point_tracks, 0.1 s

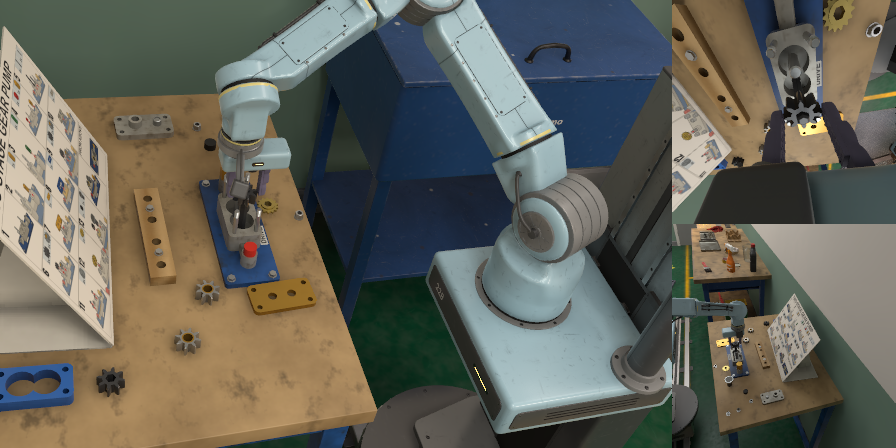R -161 -56 1391, -18 70 69, 94 -8 32, 38. Camera 1071, 17 -70 -69
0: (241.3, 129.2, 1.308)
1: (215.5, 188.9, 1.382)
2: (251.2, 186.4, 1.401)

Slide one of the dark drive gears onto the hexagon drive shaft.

0: (239.6, 143.3, 1.327)
1: (225.9, 200.6, 1.407)
2: (238.1, 199.7, 1.414)
